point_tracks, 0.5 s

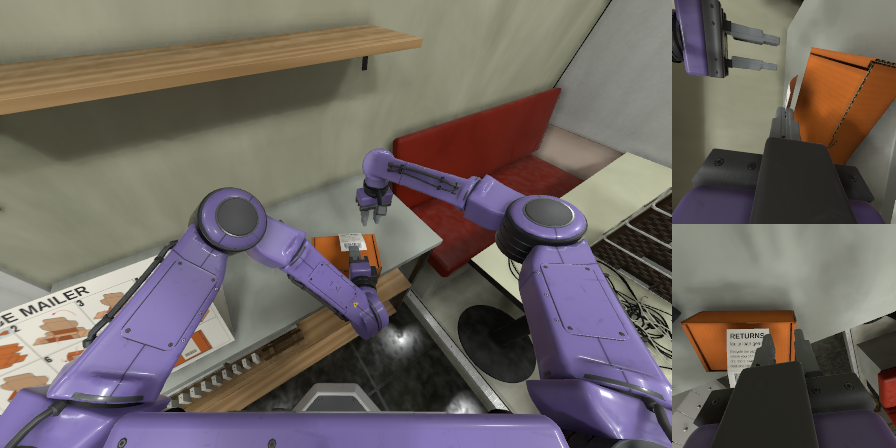R 110 -14 724, 0 65 76, 97 -19 16, 30. L 52 79 656, -7 -57 82, 2 82 57, 0. Base. Camera 683, 0 -65 -76
0: (373.8, 190.4, 0.633)
1: (361.7, 220.2, 0.720)
2: (376.4, 217.3, 0.727)
10: (359.3, 282.2, 0.557)
11: (352.8, 252.7, 0.662)
12: (353.0, 247.5, 0.650)
base: (0.000, 0.000, 0.000)

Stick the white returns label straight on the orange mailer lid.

0: (356.7, 200.3, 0.633)
1: (346.5, 228.1, 0.723)
2: (361.8, 226.7, 0.726)
10: (357.8, 287.8, 0.578)
11: (351.9, 258.6, 0.682)
12: (352.0, 253.7, 0.671)
